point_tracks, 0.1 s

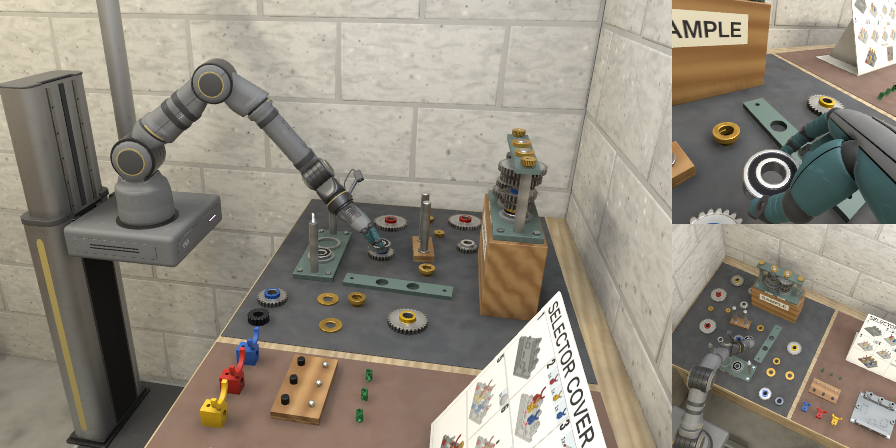R 100 45 1336, 55 68 48, 28 39 -88, 31, tips 12 9 105, 12 67 105, 5 37 53. Base. Camera 1478, 0 -91 -41
0: (350.1, 206.6, 1.279)
1: (373.7, 237.7, 1.358)
2: (381.1, 246.7, 1.314)
3: (0.012, 0.009, 0.105)
4: (0.012, 0.067, 0.105)
5: (0.005, 0.037, 0.053)
base: (0.000, 0.000, 0.000)

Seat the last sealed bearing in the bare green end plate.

0: (341.9, 203.1, 1.283)
1: (364.8, 234.3, 1.363)
2: (371.4, 240.2, 1.333)
3: (0.014, 0.035, 0.100)
4: (0.015, 0.041, 0.099)
5: (0.005, 0.038, 0.053)
